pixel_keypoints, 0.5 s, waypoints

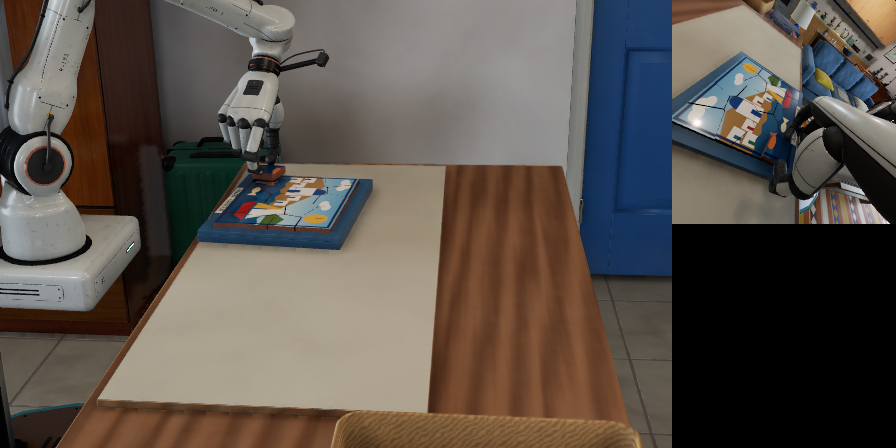R -144 -107 2009, 3 93 36, -32 35 -88, 24, tips 23 35 156, 25 96 157, 9 64 89, -15 60 80, -31 60 72. Base. Camera 697, -3 -93 -37

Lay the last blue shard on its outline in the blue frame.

R422333500429417497423424503t502517495i502485494m500500500r500500500l501499500
